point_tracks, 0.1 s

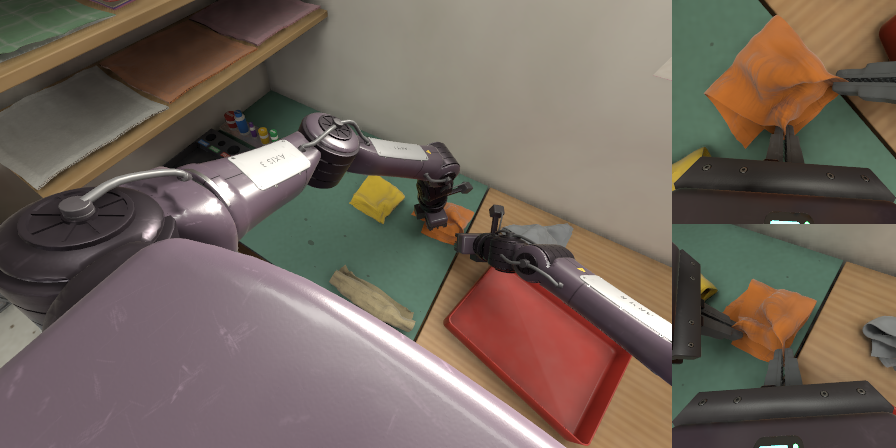R 368 38 779, 2 -12 99, 100 1 -2, 3. L 287 0 823, 25 45 86, 15 85 -50, 2. Base. Head 35 59. Camera 747, 0 -51 -86
0: (484.4, 244.5, 0.660)
1: (458.4, 236.2, 0.779)
2: (466.3, 236.3, 0.779)
10: (431.3, 202.6, 0.720)
11: (430.3, 226.1, 0.817)
12: (427.9, 219.8, 0.828)
base: (0.000, 0.000, 0.000)
head: (0.608, 1.037)

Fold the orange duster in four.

0: (483.9, 245.1, 0.662)
1: (457.9, 236.8, 0.782)
2: (466.1, 236.9, 0.781)
10: (431.0, 204.8, 0.728)
11: (430.1, 228.0, 0.825)
12: (427.7, 221.5, 0.836)
